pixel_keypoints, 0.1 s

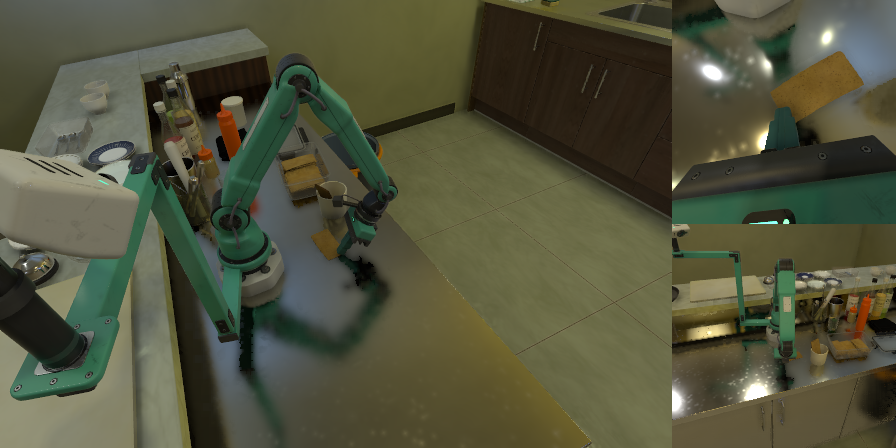R 16 71 1015, -47 72 51, -18 -65 74, 0. Camera 1571, -8 -74 -67

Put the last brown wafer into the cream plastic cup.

R535488502514538503512531503
